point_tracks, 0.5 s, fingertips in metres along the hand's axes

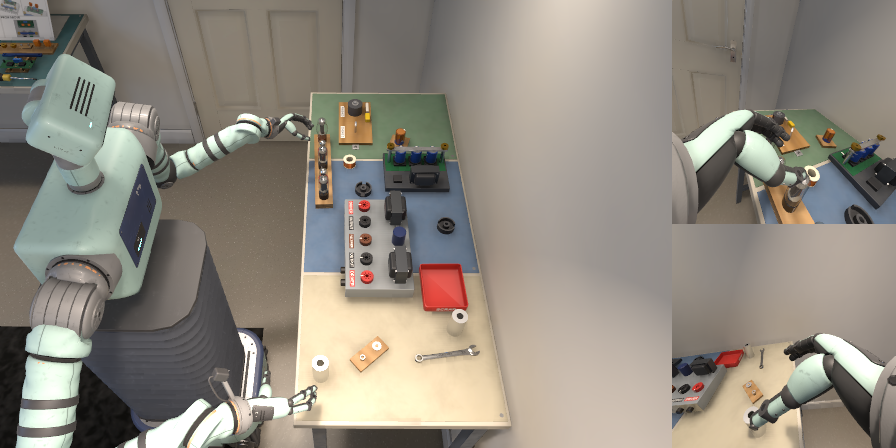R -92 317 1004, 28 -27 92, 94 28 -20, 81, tips 13 -10 103, 18 89 104, 3 90 105. L -86 -289 1576, 85 40 35, -13 79 -60, 42, tips 13 -12 104, 18 -66 105, 4 -67 105. Base. Camera 1262, 0 -60 -80
0: (264.3, 419.9, 0.893)
1: (265.8, 373.3, 1.014)
2: (312.3, 390.6, 0.994)
3 thumb: (0.013, -0.010, 0.103)
4 index: (0.018, 0.089, 0.104)
5 middle: (0.003, 0.090, 0.105)
10: (273.3, 112.4, 1.534)
11: (305.8, 137.6, 1.558)
12: (309.0, 124.1, 1.594)
13 thumb: (0.013, -0.012, 0.104)
14 index: (0.018, -0.066, 0.105)
15 middle: (0.004, -0.067, 0.105)
base: (0.000, 0.000, 0.000)

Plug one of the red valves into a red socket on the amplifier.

0: (264.3, 419.9, 0.893)
1: (265.9, 373.3, 1.014)
2: (312.3, 390.6, 0.994)
10: (275.0, 114.6, 1.567)
11: (310.1, 132.3, 1.607)
12: (307.7, 119.3, 1.643)
